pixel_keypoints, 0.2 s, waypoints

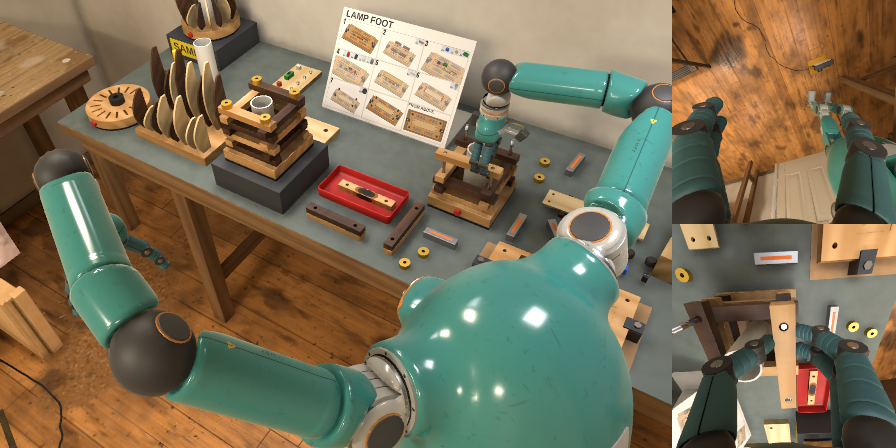R 346 -137 1393, 6 69 72, -56 62 -55, 18, tips 0 -17 145, 12 18 146, -12 18 146. L -351 95 975, 6 68 73, 84 -42 33, 126, tips 0 75 145, 12 -74 147, -12 -74 147. Base. Camera 1112, -5 -69 -73

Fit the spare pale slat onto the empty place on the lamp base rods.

R652369521648424517643433523t500517493i500485494m500484494 L258512500326556500240617500 B500500500
